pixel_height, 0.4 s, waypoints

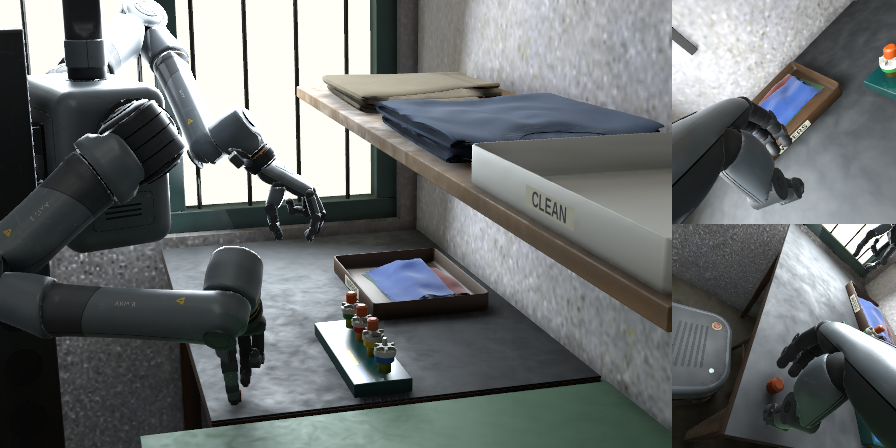R -154 606 1385, 1 100 -1, 1 1 100, 46, tips 16 16 124, 26 78 124, 6 78 124, -13 40 66. L -84 502 1843, -1 100 -1, -100 -1 -5, 40, tips 17 -18 123, 26 -75 124, 6 -74 124, -13 -40 66. Base. Camera 633, 0 26 97, 100 1 0

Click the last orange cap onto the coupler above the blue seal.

R235391015500500500501t500500500i500501500m500501500r500500500 L293231131500500500501t500499500i500500500m500499501r500500499 B500500500
